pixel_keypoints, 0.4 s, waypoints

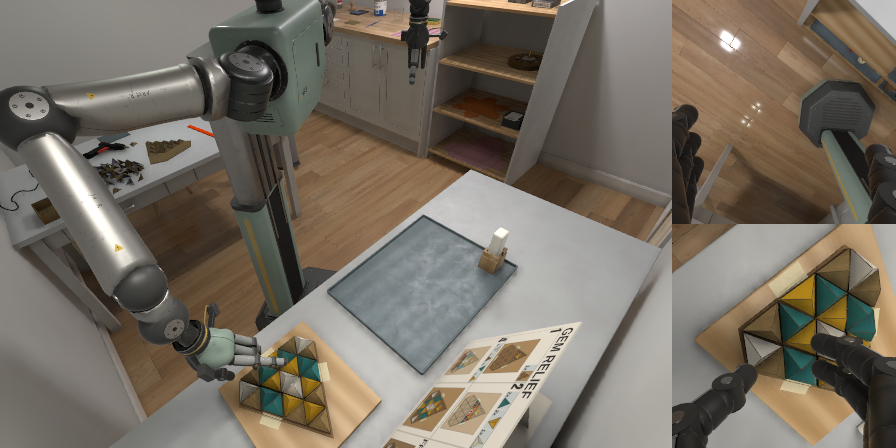R -199 306 728, 36 64 68, 91 -40 -10, 43, tips 0 -31 145, 23 30 147, 0 30 147, -23 100 132. L 279 -541 1233, 7 73 68, -26 67 -70, 126, tips 0 76 145, 23 -74 147, 0 -74 147, -23 -74 147. Base. Camera 1653, -7 -73 -68

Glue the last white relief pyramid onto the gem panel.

R386659495392714487433675519t500480500i500519500m500519500r500502498 L580216499575283499579261499 B500500500
